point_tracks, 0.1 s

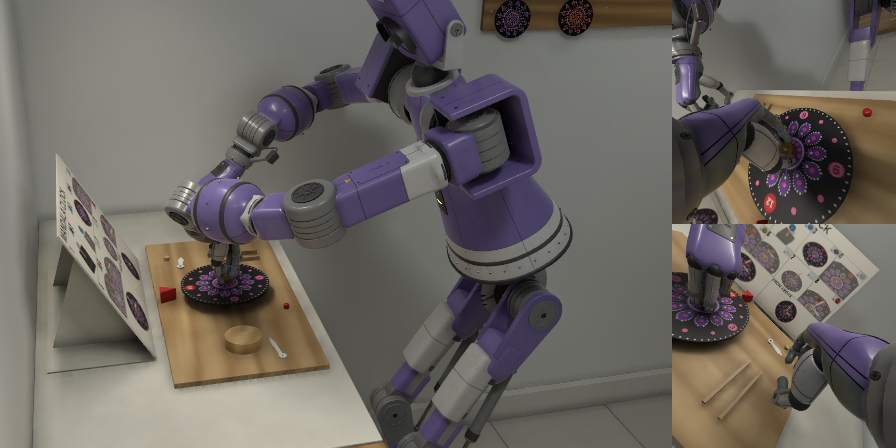R -261 -4 2066, -3 91 41, -86 19 -47, 13, tips 17 27 106, 17 67 108, 6 44 74, -10 40 66. L -226 105 1898, -2 92 40, -39 36 -85, 17, tips 16 -31 124, 24 -63 125, 6 -63 124, -10 -42 56. Base. Camera 921, 3 -92 -40
0: (215.8, 170.7, 2.018)
1: (224.0, 219.9, 2.074)
2: (210.4, 222.7, 2.059)
3: (0.017, 0.027, 0.106)
4: (0.017, 0.067, 0.108)
5: (0.006, 0.044, 0.074)
6: (-0.010, 0.040, 0.066)
10: (222.6, 220.7, 1.849)
11: (219.5, 278.3, 1.882)
12: (228.4, 271.0, 1.913)
13: (0.016, -0.031, 0.124)
14: (0.024, -0.063, 0.125)
15: (0.006, -0.063, 0.124)
16: (-0.010, -0.042, 0.056)
base: (0.000, 0.000, 0.000)

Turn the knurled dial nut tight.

0: (215.9, 170.6, 2.018)
1: (224.2, 219.9, 2.074)
2: (210.4, 222.6, 2.059)
3: (0.017, 0.027, 0.107)
5: (0.006, 0.044, 0.075)
6: (-0.010, 0.040, 0.067)
10: (223.1, 219.9, 1.850)
11: (220.6, 275.8, 1.890)
12: (228.3, 272.1, 1.906)
13: (0.015, -0.036, 0.123)
14: (0.023, -0.060, 0.125)
15: (0.006, -0.061, 0.124)
16: (-0.010, -0.043, 0.056)
